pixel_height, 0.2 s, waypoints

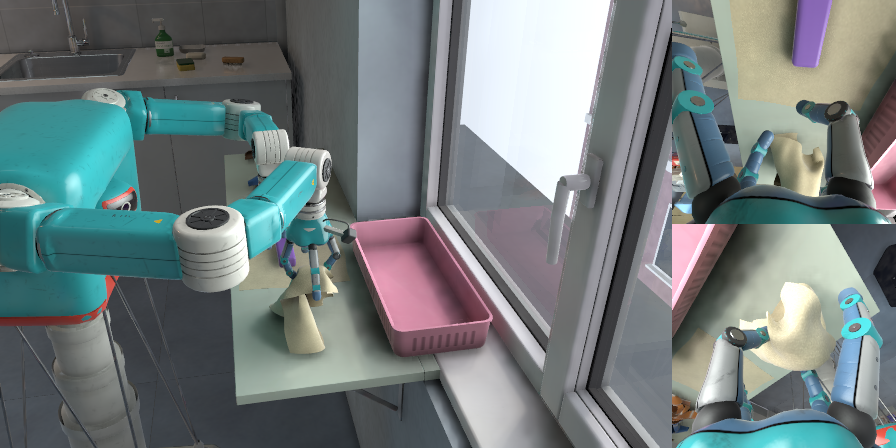R -53 623 980, 0 100 0, -98 0 -17, 38, tips 0 -24 123, 75 0 122, 0 28 124, -85 0 117. L -138 659 1178, 0 100 -1, 51 1 86, 40, tips 0 27 123, 96 0 109, 0 -27 123, -96 0 108. Base. Camera 768, 0 47 88, 100 1 0

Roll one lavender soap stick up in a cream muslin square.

R309273143500500500485t500519491i500500501m500471486r500500500 L275238109t500500500i500500500m500500500r501500500 B500500500
